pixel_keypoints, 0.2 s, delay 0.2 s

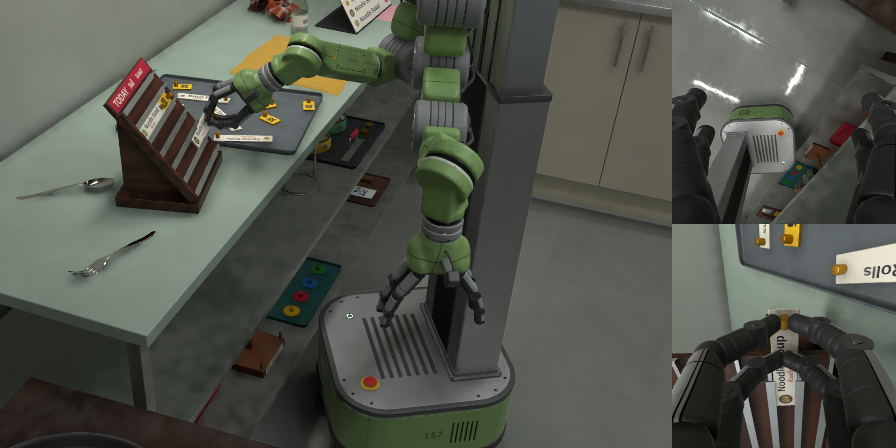R -269 -236 1839, -81 45 38, 58 71 40, 3, tips 19 -9 146, 18 11 147, -18 4 146, -18 -6 145. L 148 136 1315, -4 83 55, -99 2 -11, 126, tips 18 74 147, 18 -74 147, -18 -74 147, -18 74 147. Base. Camera 927, 4 -83 -56

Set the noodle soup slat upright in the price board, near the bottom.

R410324456365363458370372457t500522488i500467480m500472481r500528483 L601535500 B500500500
